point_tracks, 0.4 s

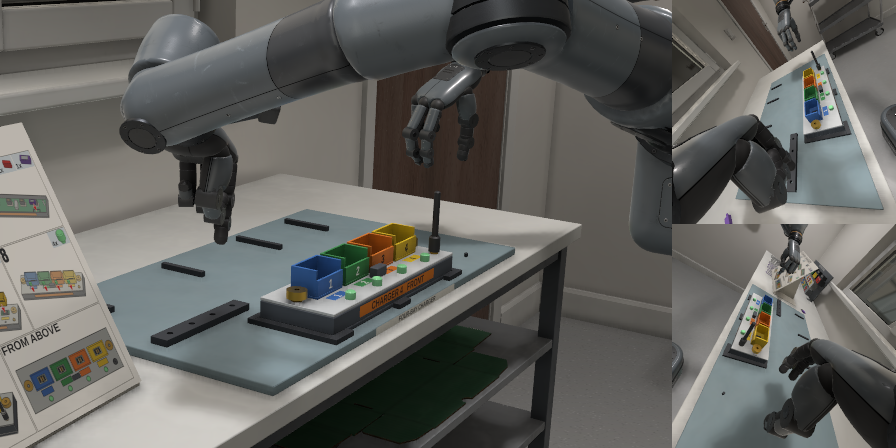R 160 -105 1668, -3 97 25, -80 13 -59, 60, tips 17 8 123, 27 84 125, 6 85 124, -13 40 66. L -130 8 1200, -3 96 27, -7 26 -96, 0, tips 24 -44 81, 23 -47 124, 6 -44 75, -13 -40 67. Base. Camera 476, 4 -97 -26
0: (447.3, 72.0, 1.638)
1: (462.1, 150.3, 1.691)
2: (422.2, 155.0, 1.645)
3: (0.017, 0.008, 0.123)
4: (0.027, 0.084, 0.125)
5: (0.006, 0.085, 0.124)
6: (-0.013, 0.040, 0.066)
10: (213.2, 120.0, 1.168)
11: (212.0, 233.3, 1.190)
12: (215.1, 228.2, 1.210)
13: (0.024, -0.044, 0.081)
14: (0.023, -0.047, 0.124)
15: (0.006, -0.044, 0.075)
16: (-0.013, -0.040, 0.067)
base: (0.000, 0.000, 0.000)

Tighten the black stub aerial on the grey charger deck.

done
